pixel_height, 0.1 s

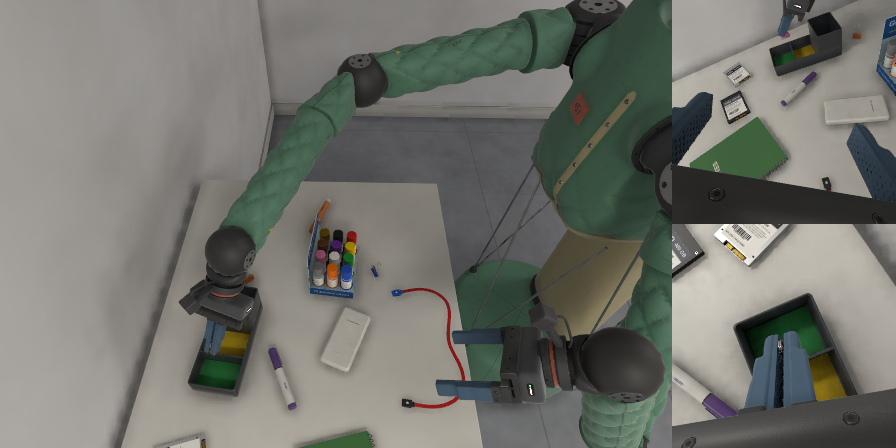R -238 800 344, -25 84 -49, -93 -7 35, 3. L 175 621 244, -87 46 20, 41 43 80, 110. Base. Camera 917, 0 78 63, 100 0 0

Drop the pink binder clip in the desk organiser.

R212354094501502501497 L453359296500500500500 B500500500
